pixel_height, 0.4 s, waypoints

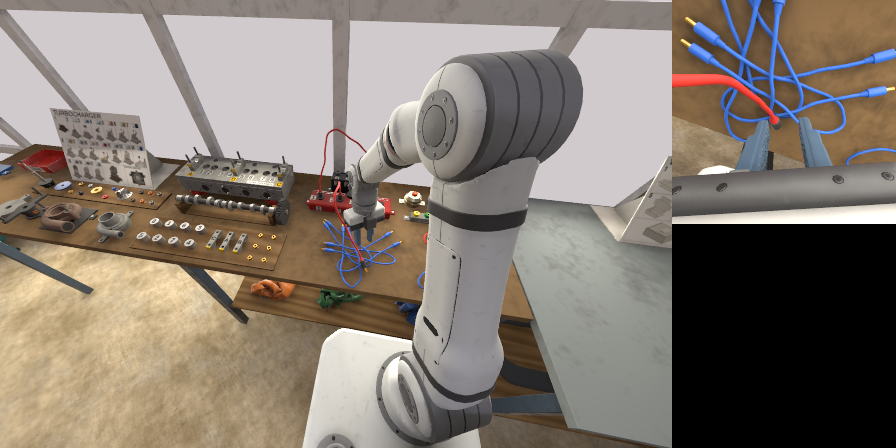R 88 575 419, 7 98 -18, 92 1 40, 30. Base. Head 10 50. Camera 672, 0 77 64, 100 0 0

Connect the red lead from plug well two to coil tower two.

R364251069484514493500 E500500
